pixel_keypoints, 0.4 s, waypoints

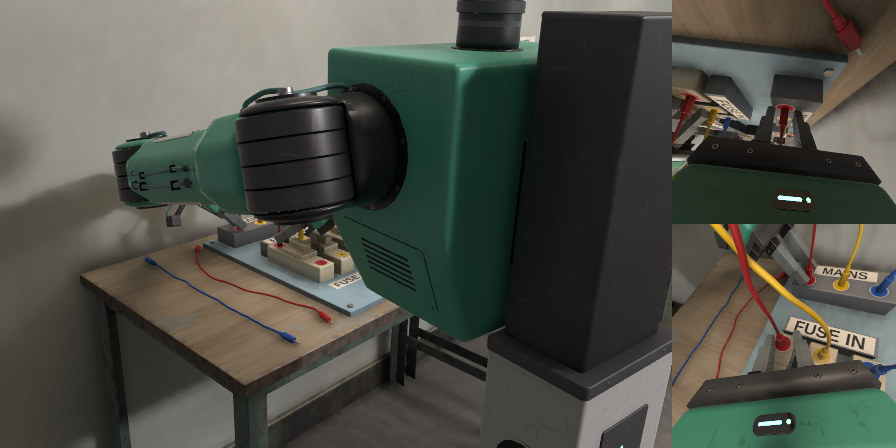R -112 23 1378, -76 49 42, 28 -32 90, 27. L -228 -4 1466, 52 54 67, -64 -28 72, 27. Base. Camera 558, 2 -94 -34

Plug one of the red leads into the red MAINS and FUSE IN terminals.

R497465490450515489459502493 L357438487387481488398490487 B500500500
